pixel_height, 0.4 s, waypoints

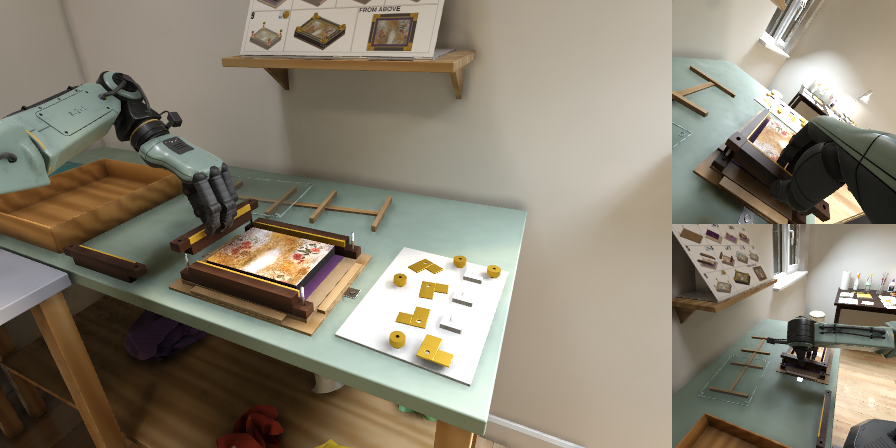R -227 325 657, 14 99 -7, 88 -16 -44, 17, tips 20 38 149, 27 74 150, 6 73 150, -17 73 145. Base. Camera 411, -2 46 89, 100 3 0

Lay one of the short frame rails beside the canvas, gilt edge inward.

R216219084501495501485t498519494i500489496m500495498r500497499 B500500500
